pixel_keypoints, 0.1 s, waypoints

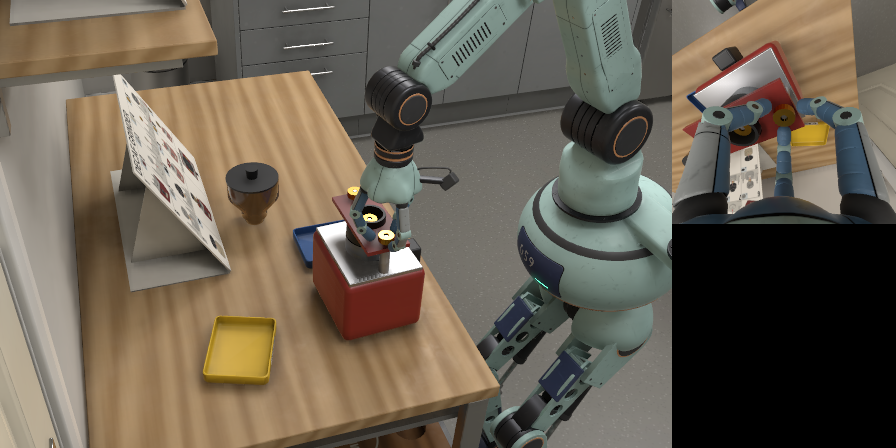R 83 17 1260, -2 78 62, -59 49 -64, 34, tips 0 -25 146, 22 13 146, -22 13 147. Base. Camera 1002, 2 -79 -61

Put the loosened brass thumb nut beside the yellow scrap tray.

R554423500567515486531512514t500500500i501501500m499501500 B500500500
